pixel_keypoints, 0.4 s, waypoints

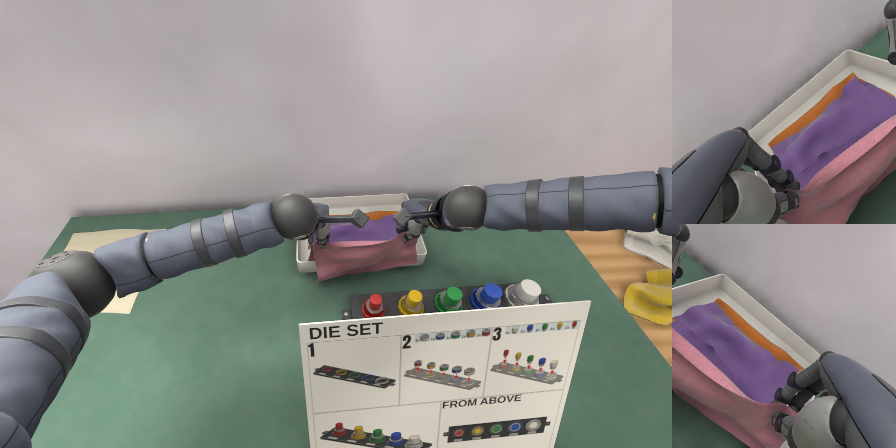R 162 30 694, -7 67 74, -22 -73 64, 0, tips 15 45 122, 23 55 125, 4 54 125, -13 48 122, -28 50 110. L -30 38 685, 7 66 75, -6 75 -66, 0, tips 15 -40 125, 22 -52 126, 8 -51 126, -13 -47 122, -27 -49 109. Base. Head 0 48. Camera 661, 0 -67 -74

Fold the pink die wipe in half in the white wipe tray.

R587445467573511471570501472t504530482i496479490m501489495r500500500l500500500 L479453466t505459477i496523489m497512493r500500500l500500500 B500500500
